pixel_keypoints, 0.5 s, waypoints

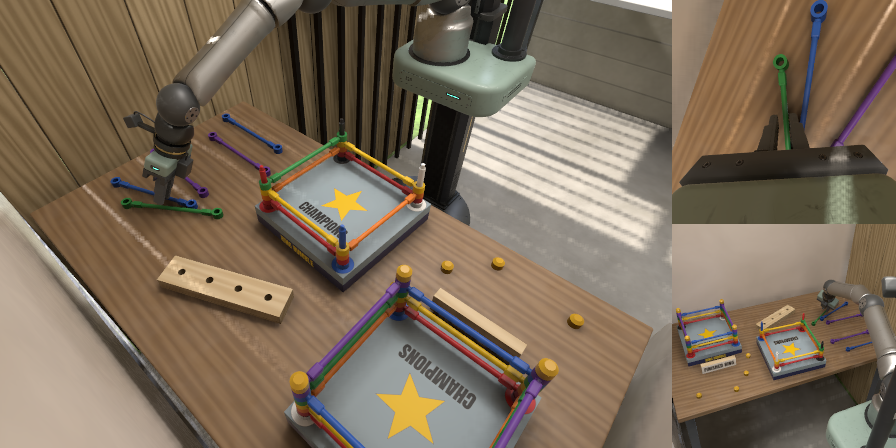R -380 -62 892, -38 72 58, 17 -56 81, 16. Base. Camera 654, -2 -67 -74

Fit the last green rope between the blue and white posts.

R334404518322474517330462516 B500500500
